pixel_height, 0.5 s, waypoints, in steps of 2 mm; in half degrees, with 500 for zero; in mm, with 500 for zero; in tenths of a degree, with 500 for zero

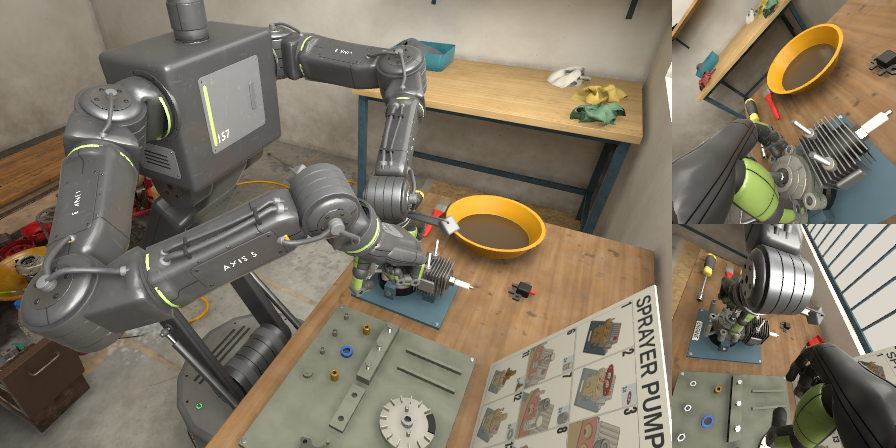R 61 454 457, -2 100 1, 86 1 51, 21, tips 16 22 107, 17 72 108, 6 44 75, -10 40 66, -21 39 59. L 127 569 655, -6 100 3, -51 -1 -86, 62, tips 13 -8 124, 22 -88 125, 7 -83 125, -10 -43 56, -22 -42 51. Base. Camera 1476, -1 60 80, 100 2 0

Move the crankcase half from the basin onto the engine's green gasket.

R382283511500500500501t499499501i500500500m500500500r500500500l500500500 L404253454499498497480t503477498i501515500m499507499r500500500l500500500 B500500500
